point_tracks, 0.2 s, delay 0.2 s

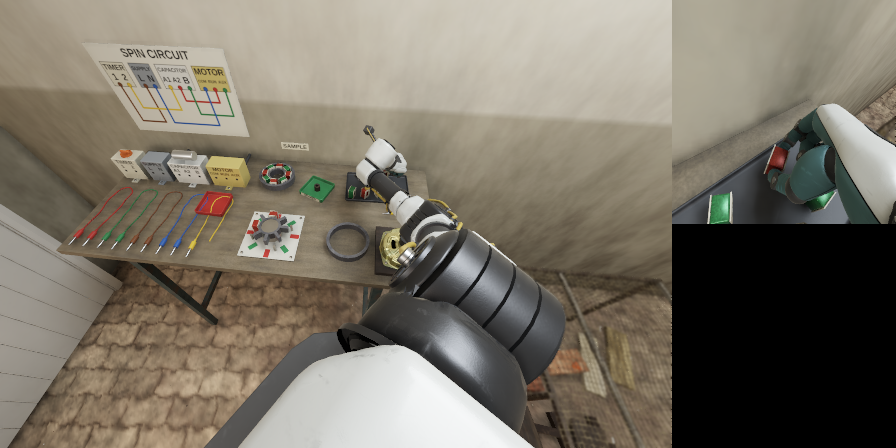R 186 -196 952, -17 30 94, 89 -36 27, 11, tips 15 29 124, 16 65 124, 6 43 68, -9 40 61, -21 40 55. Base. Head -49 52. Camera 685, 0 -61 -79
0: (397.3, 152.8, 0.839)
1: (381.2, 171.9, 0.947)
2: (388.0, 169.5, 0.956)
3: (0.015, 0.029, 0.124)
4: (0.016, 0.065, 0.124)
5: (0.006, 0.043, 0.068)
6: (-0.009, 0.040, 0.061)
7: (-0.021, 0.040, 0.055)
base: (0.000, 0.000, 0.000)
head: (-0.859, 0.908)

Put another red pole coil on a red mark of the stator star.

0: (388.4, 150.9, 0.787)
1: (372.5, 171.7, 0.894)
2: (376.9, 169.5, 0.901)
3: (0.016, 0.040, 0.121)
4: (0.017, 0.053, 0.121)
5: (0.006, 0.044, 0.064)
6: (-0.010, 0.040, 0.057)
7: (-0.021, 0.040, 0.052)
